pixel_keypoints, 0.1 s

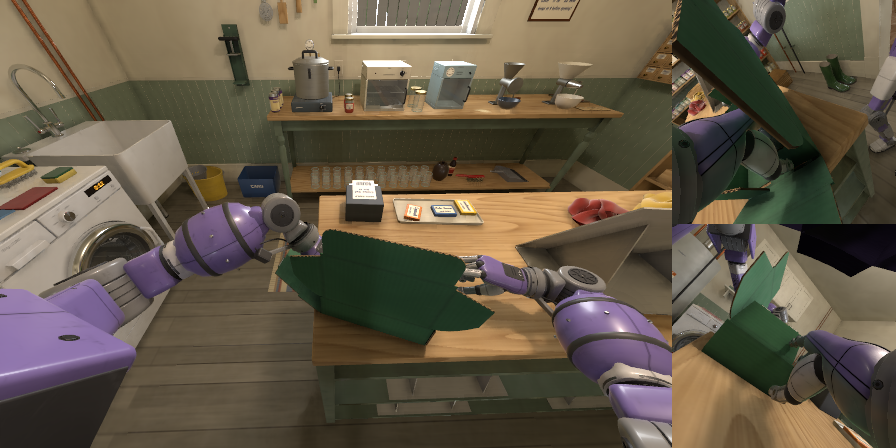R 267 141 521, -70 36 62, -66 -65 -37, 38, tips 21 32 125, 24 127 113, 6 43 75, -12 68 122. L -11 152 523, 0 74 67, -95 -20 23, 0, tips 14 -38 124, 17 -49 125, 6 -45 63, -10 -43 56. Base. Head 20 42. Camera 1379, 0 -74 -67

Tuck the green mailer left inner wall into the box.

R673572503619600505606576500t500500500i500500500m500500500r500500500 L492549515488595514499599511t503479492i504518491m500500500r500500500 B500500500 E500500
